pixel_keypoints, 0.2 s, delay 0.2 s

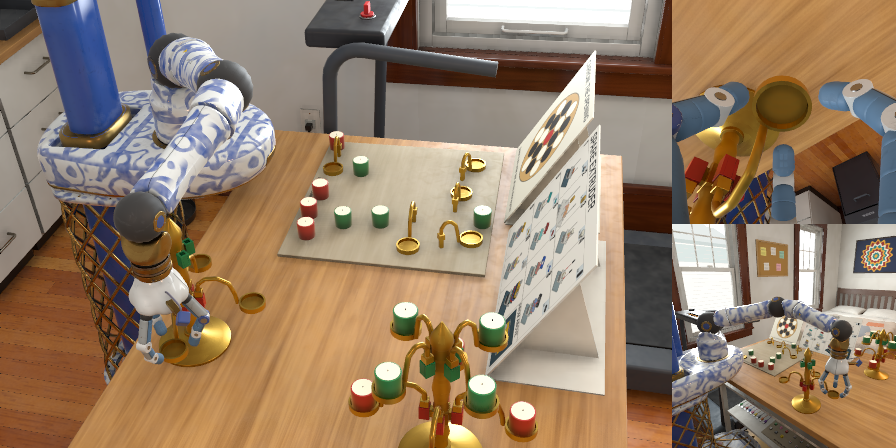R -269 191 1376, 6 80 60, -99 10 -3, 56, tips 0 -36 146, 31 18 146, -32 18 146. Base. Camera 1050, -6 -81 -58

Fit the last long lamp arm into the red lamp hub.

R332572471370650477320670465t500498500i501500500m499501500 B500500500
